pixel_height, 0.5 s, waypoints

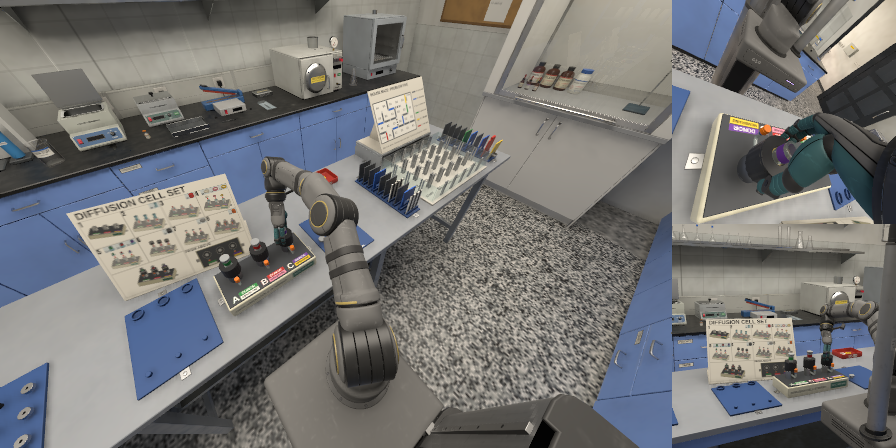R -176 572 490, 0 100 0, 1 0 -100, 59, tips 12 4 105, 18 75 106, 4 75 106. Base. Camera 697, 0 73 68, 100 0 0

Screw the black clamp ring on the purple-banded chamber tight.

R283233125500501499493t500503500i500496500m500495500 B500500500
